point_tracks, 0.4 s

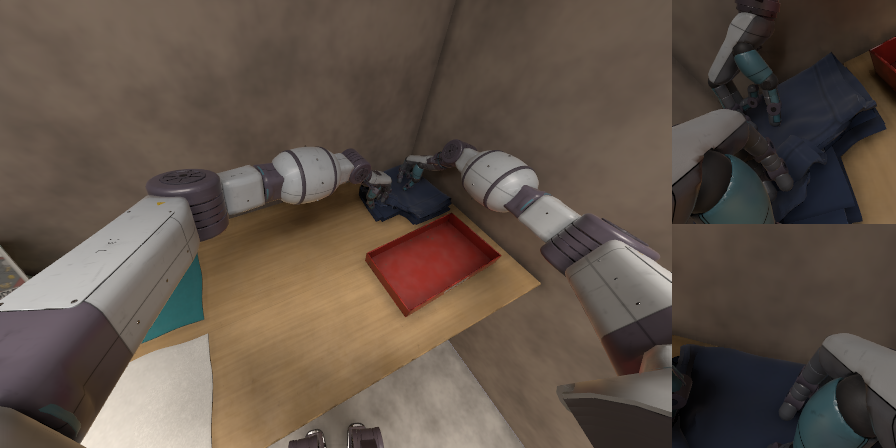R 286 -173 976, -31 66 68, -31 -75 58, 14, tips 23 35 153, 23 83 155, 9 54 91. L 162 -91 910, 4 61 79, -75 54 -38, 36, tips 21 -30 153, 30 -86 155, 6 -86 155. Base. Camera 697, 0 -64 -77
0: (418.2, 158.2, 0.894)
1: (404.2, 184.8, 0.966)
2: (400.4, 179.7, 0.986)
3: (0.023, 0.035, 0.153)
4: (0.023, 0.083, 0.155)
5: (0.009, 0.054, 0.091)
10: (379.4, 176.8, 0.815)
11: (371.1, 203.7, 0.899)
12: (380.6, 196.6, 0.921)
13: (0.021, -0.030, 0.153)
14: (0.030, -0.086, 0.155)
15: (0.006, -0.086, 0.155)
base: (0.000, 0.000, 0.000)

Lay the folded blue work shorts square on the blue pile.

0: (417.9, 159.0, 0.897)
1: (404.0, 185.6, 0.969)
2: (400.2, 180.4, 0.989)
3: (0.022, 0.034, 0.153)
10: (379.3, 177.3, 0.819)
11: (371.1, 204.2, 0.903)
12: (380.7, 197.0, 0.925)
13: (0.021, -0.030, 0.154)
14: (0.029, -0.087, 0.155)
15: (0.005, -0.087, 0.155)
